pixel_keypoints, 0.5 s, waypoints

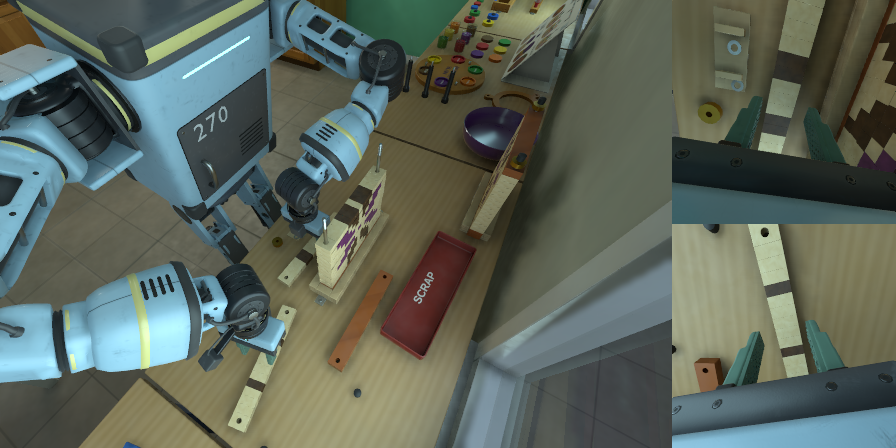R -156 259 616, -5 73 68, -95 -25 20, 48. L -64 35 805, 7 51 86, 83 44 -33, 48. Base. Camera 733, -2 -58 -81

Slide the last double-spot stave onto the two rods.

R413645500 L470499552486540546467524545 B500500500
